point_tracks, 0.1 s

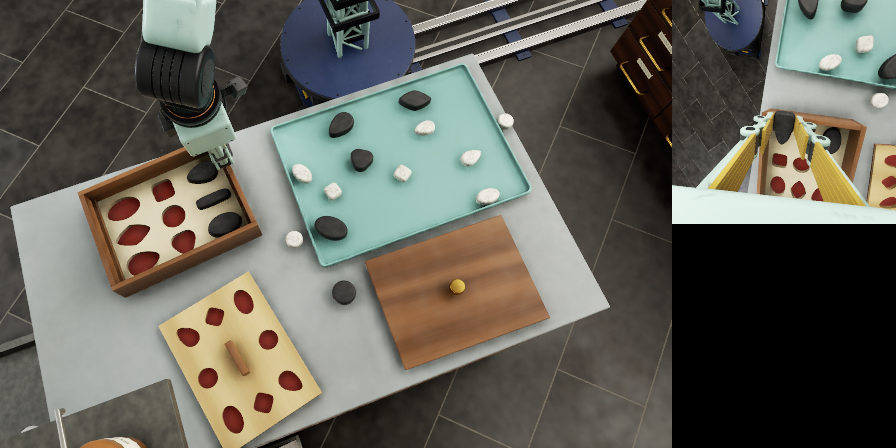R -230 -150 1075, -4 16 99, 40 91 -13, 41. Camera 1083, -2 -33 -94
0: (205.7, 125.2, 0.957)
1: (211.4, 132.1, 1.079)
2: (223.0, 159.9, 1.071)

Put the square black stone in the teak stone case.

0: (178.0, 138.9, 0.949)
1: (185.2, 144.0, 1.070)
2: (196.2, 169.7, 1.064)
